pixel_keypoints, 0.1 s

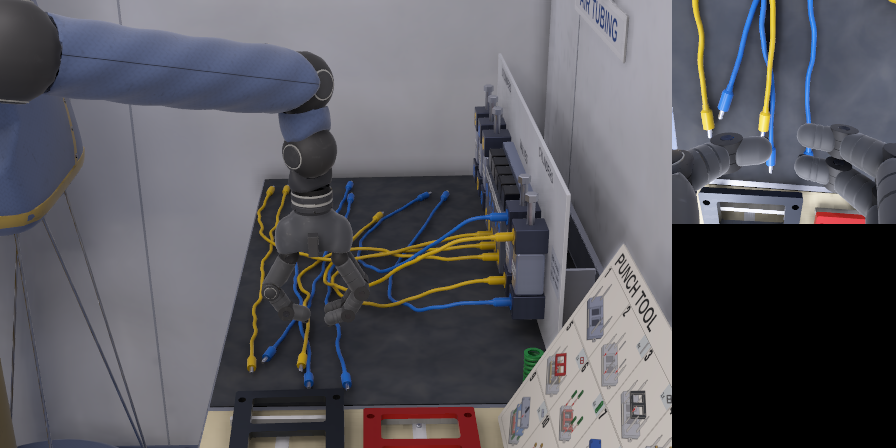R -27 142 1532, 4 93 37, 100 -4 -1, 20, tips 0 -22 159, 15 20 160, -15 21 160. Base. Camera 821, -3 -92 -40

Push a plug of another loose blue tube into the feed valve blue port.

R471561492464672491487670491t500500500i500500500m500501500 B500500500
